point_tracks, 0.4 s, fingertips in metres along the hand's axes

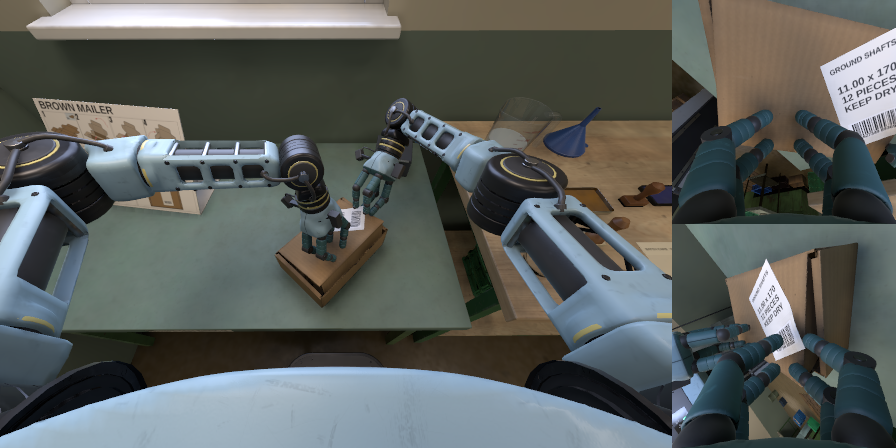R 70 -43 596, -40 90 20, 61 10 78, 19, tips 18 -8 131, 19 27 131, -19 13 131, -19 -12 131. L -12 51 537, 20 67 72, 55 -68 48, 22, tips 18 19 131, 19 -19 131, -19 -19 131, -19 19 132. Base. Head 0 57. Camera 609, 0 -54 -84
0: (384.5, 159.5, 0.571)
1: (359.0, 204.4, 0.580)
2: (367.3, 206.8, 0.611)
3 thumb: (0.018, -0.008, 0.131)
4 index: (0.019, 0.027, 0.131)
5 middle: (-0.019, 0.013, 0.131)
6 ring: (-0.019, -0.012, 0.131)
10: (315.9, 207.5, 0.451)
11: (334.8, 239.1, 0.547)
12: (324.1, 253.0, 0.527)
13 thumb: (0.018, 0.019, 0.131)
14 index: (0.019, -0.019, 0.131)
15 middle: (-0.019, -0.019, 0.131)
16 ring: (-0.019, 0.019, 0.132)
base: (0.000, 0.000, 0.000)
head: (-0.001, 0.998)

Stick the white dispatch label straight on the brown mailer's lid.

0: (385.5, 159.8, 0.575)
1: (360.3, 204.4, 0.585)
2: (368.1, 206.7, 0.614)
3 thumb: (0.018, -0.005, 0.131)
4 index: (0.019, 0.030, 0.131)
5 middle: (-0.019, 0.005, 0.131)
6 ring: (-0.019, -0.005, 0.131)
10: (316.0, 207.5, 0.451)
11: (335.0, 239.0, 0.547)
12: (324.1, 253.0, 0.527)
13 thumb: (0.019, 0.020, 0.131)
14 index: (0.019, -0.020, 0.132)
head: (0.000, 0.998)
